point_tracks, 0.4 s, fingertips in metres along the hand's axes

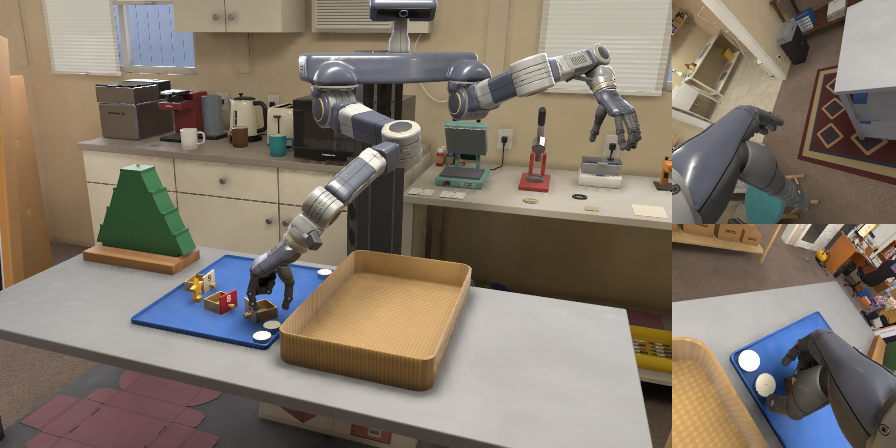R -139 171 1260, 0 95 32, -99 4 -12, 29, tips 15 16 125, 15 77 125, 6 43 74, -10 40 66, -21 39 60. L 735 -222 1600, 0 95 32, -32 -30 90, 96, tips 15 12 123, 21 -106 124, 4 -106 125, -13 -107 122, -28 -104 102. Base. Camera 629, 0 -95 -32
0: (267.8, 250.6, 1.222)
1: (281.1, 302.7, 1.263)
2: (258.0, 303.9, 1.257)
3 thumb: (0.015, 0.016, 0.125)
4 index: (0.015, 0.077, 0.125)
5 middle: (0.006, 0.043, 0.074)
6 ring: (-0.010, 0.040, 0.066)
7 little: (-0.021, 0.039, 0.060)
10: (614.1, 95.5, 1.562)
11: (592.1, 137.1, 1.652)
12: (623.7, 144.6, 1.548)
13 thumb: (0.015, 0.012, 0.123)
14 index: (0.021, -0.106, 0.124)
15 middle: (0.004, -0.106, 0.125)
16 ring: (-0.013, -0.107, 0.122)
17 little: (-0.028, -0.104, 0.102)
base: (0.000, 0.000, 0.000)

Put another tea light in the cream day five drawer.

0: (268.4, 258.1, 1.227)
1: (281.7, 309.8, 1.268)
2: (258.5, 311.0, 1.262)
4 index: (0.016, 0.078, 0.126)
5 middle: (0.006, 0.044, 0.074)
10: (614.0, 95.5, 1.562)
11: (592.1, 137.1, 1.652)
12: (623.7, 144.6, 1.548)
